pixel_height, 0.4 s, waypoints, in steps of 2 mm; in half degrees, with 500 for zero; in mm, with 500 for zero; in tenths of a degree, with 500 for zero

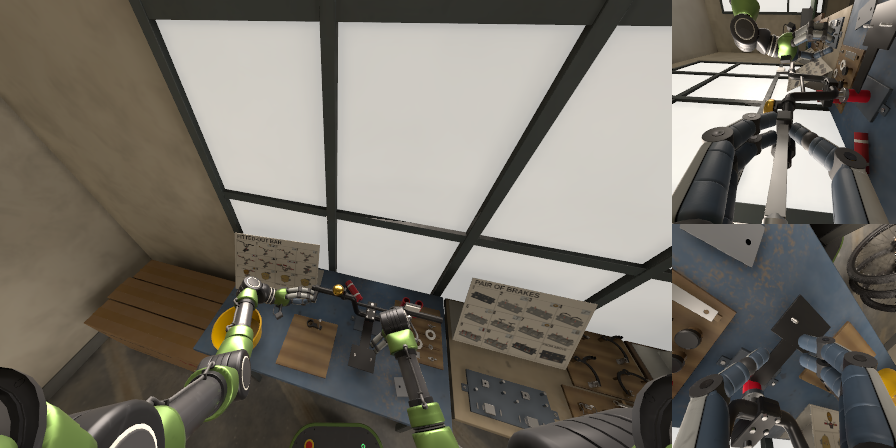R 169 901 290, -28 96 -9, -81 -29 -50, 32, tips 0 -25 145, 12 24 147, -12 24 147. L -94 806 428, 100 -8 -3, 8 100 5, 10, tips 0 14 145, 12 -14 146, -12 -13 146. Base. Camera 1820, 0 69 72, 100 0 0

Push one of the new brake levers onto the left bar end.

R380343460500500500501t500500500i500500500m500501500 L325300507501501503490t500479490i500519491m500521490 B500500500
